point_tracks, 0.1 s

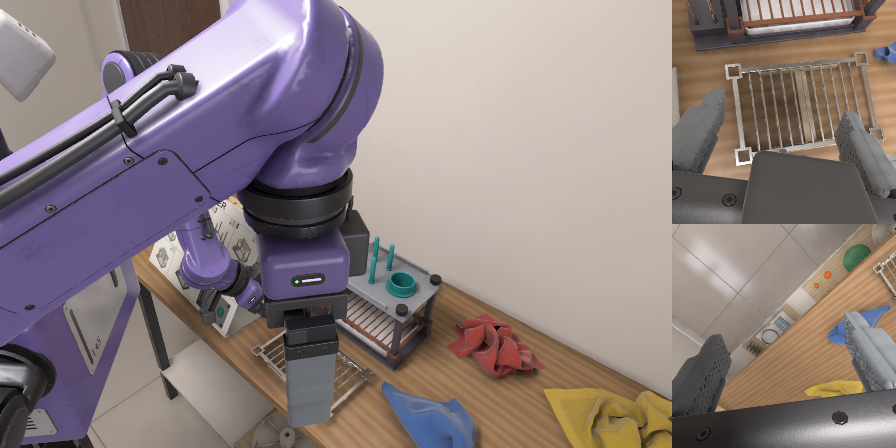R -30 98 328, -4 85 52, -23 -51 83, 94. L -124 171 903, 54 47 69, 48 50 -72, 94. Base. Camera 1691, 4 -83 -55
0: (294.5, 216.2, 0.266)
1: (309.3, 413.1, 0.281)
2: (287.0, 300.0, 0.375)
10: (238.2, 281.3, 0.820)
11: (288.1, 320.0, 0.862)
12: (267.8, 286.3, 0.944)
base: (0.000, 0.000, 0.000)

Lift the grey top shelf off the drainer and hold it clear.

0: (318.4, 221.4, 0.291)
1: (353.5, 402.9, 0.301)
2: (294.4, 311.2, 0.391)
10: (238.4, 281.3, 0.820)
11: (288.2, 320.0, 0.862)
12: (267.9, 286.3, 0.944)
